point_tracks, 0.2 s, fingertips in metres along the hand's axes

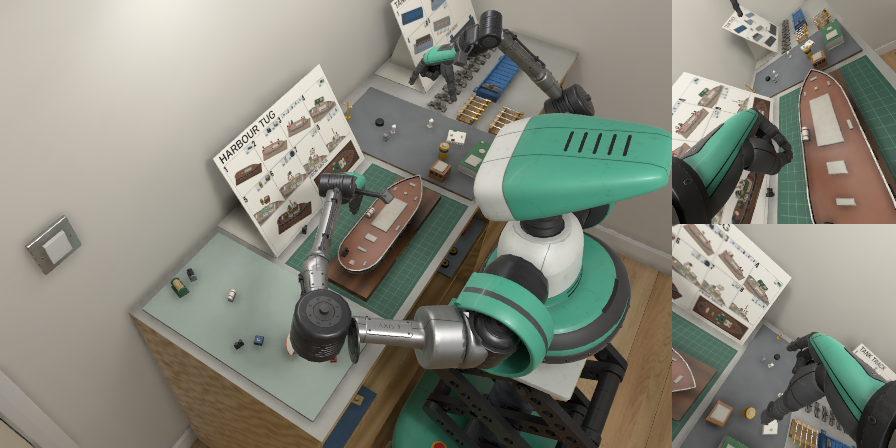R 241 -339 1440, -1 64 77, -83 -43 34, 72, tips 15 -12 123, 15 105 124, 6 44 74, -9 40 66, -21 39 60. L 46 -38 1384, 2 60 80, -26 78 -58, 0, tips 15 -41 123, 17 -52 125, 6 -44 68, -10 -41 60, -21 -40 55. Base. Camera 1155, 0 -64 -77
0: (438.6, 46.0, 1.347)
1: (447.9, 94.3, 1.424)
2: (415.2, 81.5, 1.455)
3 thumb: (0.015, -0.012, 0.123)
4 index: (0.015, 0.105, 0.124)
5 middle: (0.006, 0.044, 0.074)
6 ring: (-0.009, 0.040, 0.066)
7 little: (-0.021, 0.039, 0.060)
10: (354.8, 173.8, 1.288)
11: (353.3, 210.3, 1.378)
12: (355.3, 204.0, 1.390)
13 thumb: (0.015, -0.041, 0.123)
14 index: (0.017, -0.052, 0.125)
15 middle: (0.006, -0.044, 0.068)
16 ring: (-0.010, -0.041, 0.060)
17 little: (-0.021, -0.040, 0.055)
base: (0.000, 0.000, 0.000)

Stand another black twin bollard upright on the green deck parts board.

0: (438.6, 46.0, 1.347)
1: (447.9, 94.3, 1.424)
2: (415.3, 81.5, 1.455)
4 index: (0.015, 0.106, 0.124)
5 middle: (0.006, 0.044, 0.075)
6 ring: (-0.010, 0.040, 0.067)
10: (353.0, 172.3, 1.284)
11: (351.6, 209.0, 1.375)
12: (353.6, 202.7, 1.386)
13 thumb: (0.015, -0.044, 0.122)
14 index: (0.018, -0.049, 0.124)
17 little: (-0.021, -0.040, 0.054)
